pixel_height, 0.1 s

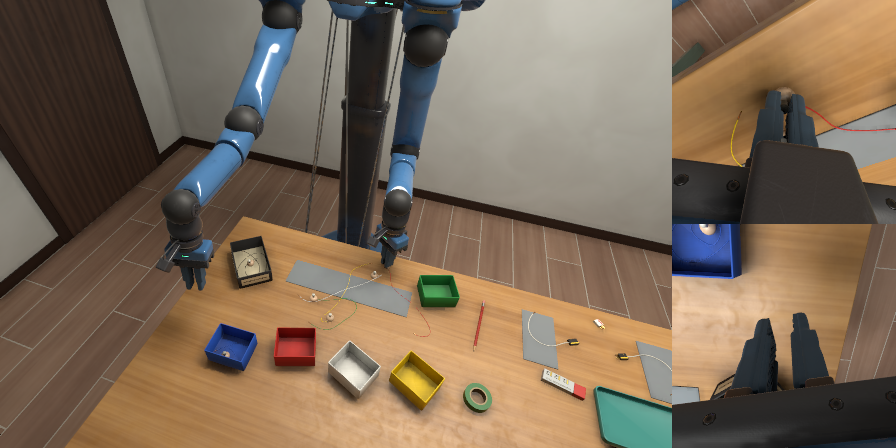R -323 755 566, -4 99 -15, -100 -3 6, 18. L 187 878 755, -1 100 -8, 53 -6 -84, 8. Camera 909, 2 69 72, 100 -3 0

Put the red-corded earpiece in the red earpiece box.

R195282154 L388257048492502502497
